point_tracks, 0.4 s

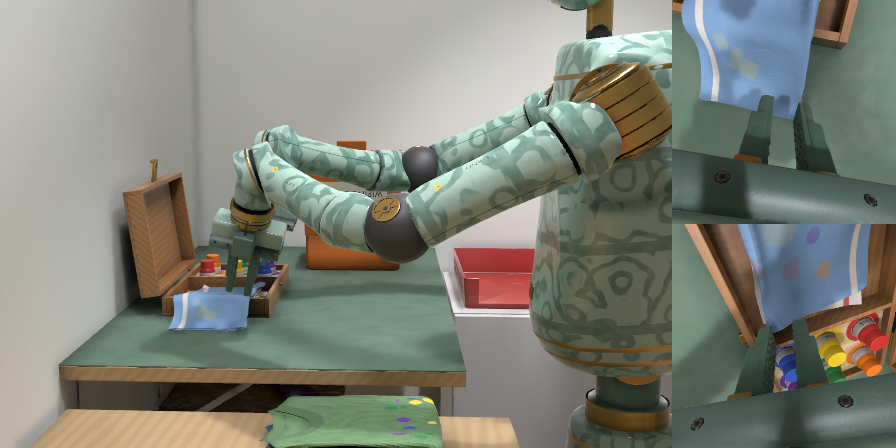R -143 60 1680, -20 91 37, -97 -23 3, 17. L -156 99 1489, -19 86 48, 97 23 -3, 19. Base. Camera 399, 0 -99 -15
0: (268.2, 195.4, 1.636)
1: (266.6, 258.0, 1.680)
2: (247.1, 253.4, 1.681)
10: (249.5, 220.4, 1.432)
11: (250.4, 286.9, 1.489)
12: (227.0, 281.3, 1.490)
base: (0.000, 0.000, 0.000)

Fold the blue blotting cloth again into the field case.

0: (262.8, 190.4, 1.620)
1: (262.1, 256.7, 1.651)
2: (241.3, 248.6, 1.668)
10: (244.6, 212.5, 1.419)
11: (254.5, 280.3, 1.477)
12: (221.0, 273.9, 1.479)
